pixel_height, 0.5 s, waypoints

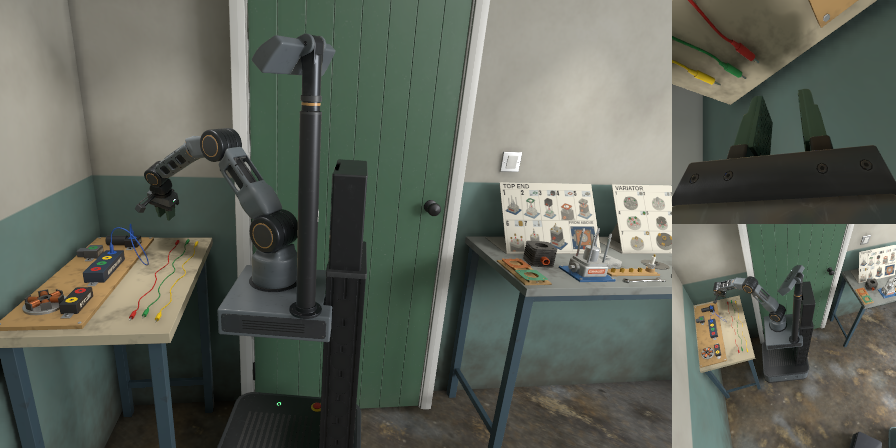R -627 505 1537, -8 91 40, -94 -20 27, 30. Base. Camera 631, 1 32 95, 100 -5 0

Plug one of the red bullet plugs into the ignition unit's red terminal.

R176223084558472478500 B500500500
